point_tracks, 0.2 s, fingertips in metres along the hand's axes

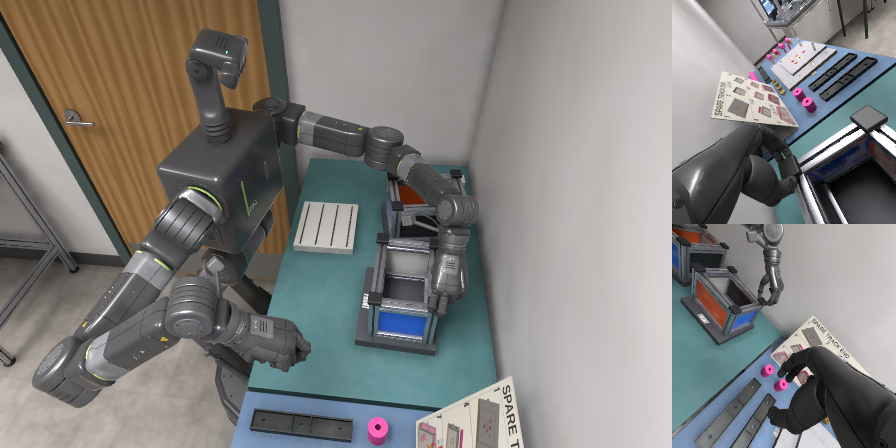R -104 241 800, 3 71 70, 99 -10 6, 43, tips 15 18 124, 24 75 126, 6 76 125, -10 40 66, -22 39 59. L 231 179 1017, 1 70 71, 18 -70 69, 27, tips 15 -26 124, 24 -68 125, 6 -68 125, -10 -43 56, -22 -42 51. Base. Camera 1904, -3 -71 -70
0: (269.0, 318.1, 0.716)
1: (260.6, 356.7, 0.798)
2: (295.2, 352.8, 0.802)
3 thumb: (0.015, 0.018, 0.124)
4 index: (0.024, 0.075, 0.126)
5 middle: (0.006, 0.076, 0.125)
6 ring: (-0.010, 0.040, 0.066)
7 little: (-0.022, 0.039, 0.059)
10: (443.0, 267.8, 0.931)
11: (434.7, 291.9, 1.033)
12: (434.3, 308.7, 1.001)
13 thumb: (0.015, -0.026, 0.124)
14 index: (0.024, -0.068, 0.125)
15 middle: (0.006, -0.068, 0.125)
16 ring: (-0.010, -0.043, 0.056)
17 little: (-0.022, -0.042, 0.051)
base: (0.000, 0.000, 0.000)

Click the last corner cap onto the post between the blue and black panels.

0: (269.2, 318.2, 0.716)
1: (260.8, 356.8, 0.798)
2: (295.4, 352.9, 0.802)
4 index: (0.024, 0.076, 0.126)
7 little: (-0.021, 0.039, 0.058)
10: (443.2, 266.7, 0.929)
11: (434.6, 293.3, 1.026)
12: (434.3, 304.9, 1.004)
13 thumb: (0.017, -0.054, 0.114)
14 index: (0.022, -0.055, 0.121)
15 middle: (0.006, -0.054, 0.120)
17 little: (-0.021, -0.041, 0.051)
